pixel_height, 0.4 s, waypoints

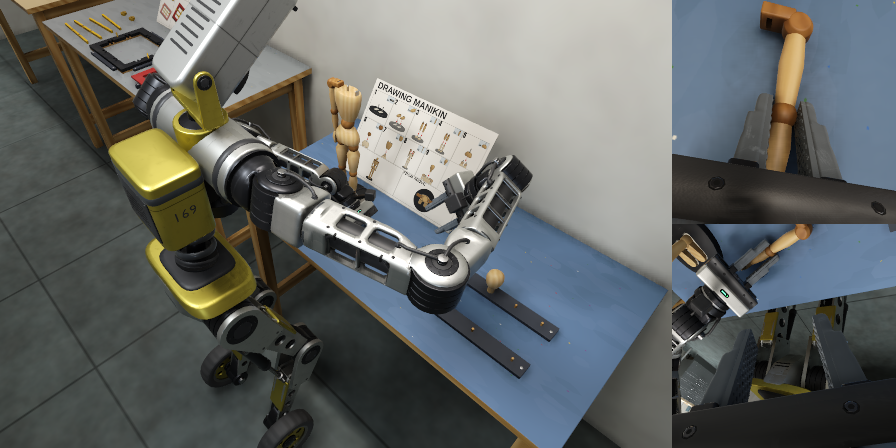R 211 734 726, -49 82 30, 33 49 -81, 45. L 93 954 841, 54 69 -47, -66 1 -75, 19. Base. Camera 979, -1 72 70, 100 1 0

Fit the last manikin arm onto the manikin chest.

R420169335512506534500 L371223104489491504481 B500500500
